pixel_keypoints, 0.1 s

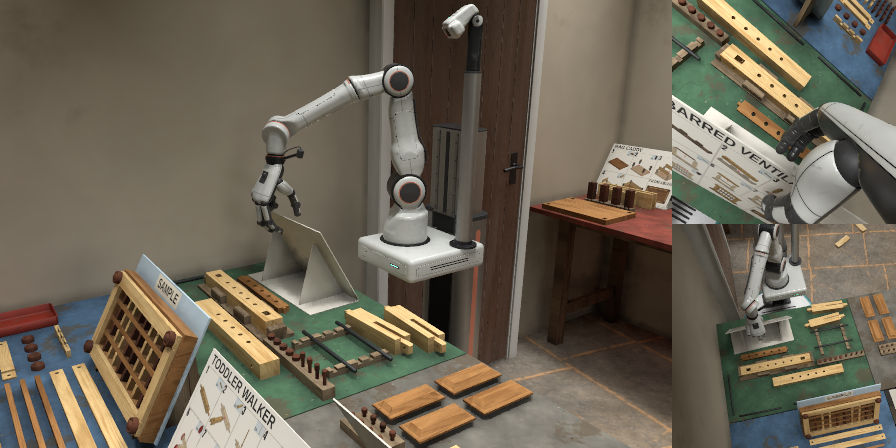R -164 -14 2066, 41 75 52, -71 62 -33, 64, tips 21 24 177, 34 109 178, 9 109 178, -14 57 94, -30 55 84. Base. Camera 1595, 0 -96 -29

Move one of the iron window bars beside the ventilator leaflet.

R433451500458482499442503501t500504500i500496500m500496500r500500500l500500499 B500500500
